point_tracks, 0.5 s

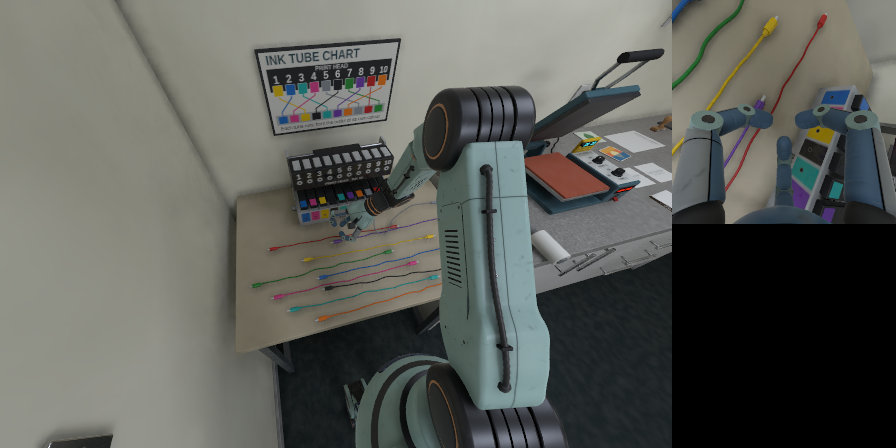R 7 15 807, -66 43 61, -30 -90 30, 28, tips 0 -22 133, 19 11 132, -19 11 133. Base. Head -14 52. Camera 1556, 0 -62 -78
0: (362.3, 211.6, 0.733)
1: (339.1, 233.6, 0.800)
2: (334.9, 221.1, 0.814)
3: (0.000, -0.022, 0.133)
4: (0.019, 0.011, 0.132)
5: (-0.019, 0.011, 0.133)
base: (0.000, 0.000, 0.000)
head: (-0.251, 0.899)

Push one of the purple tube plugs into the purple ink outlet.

0: (365.4, 210.0, 0.754)
1: (346.3, 236.5, 0.812)
2: (338.6, 225.8, 0.823)
3: (0.000, -0.022, 0.132)
5: (-0.019, 0.011, 0.132)
